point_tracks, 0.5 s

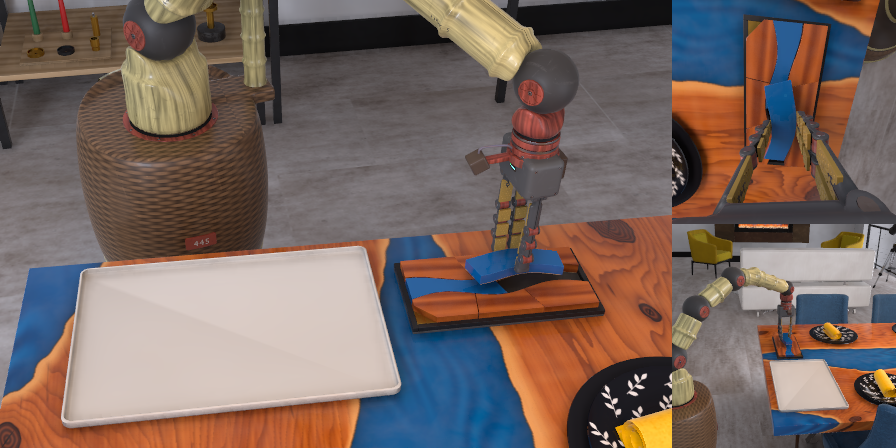R 263 37 1285, -1 79 62, -27 -60 76, 40. Base. Camera 1678, 1 -79 -62
0: (526.4, 181.1, 1.211)
1: (523.1, 260.8, 1.262)
2: (505.7, 235.5, 1.308)
base: (0.000, 0.000, 0.000)

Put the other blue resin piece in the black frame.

0: (529.7, 185.9, 1.219)
1: (525.0, 262.0, 1.275)
2: (510.2, 242.3, 1.311)
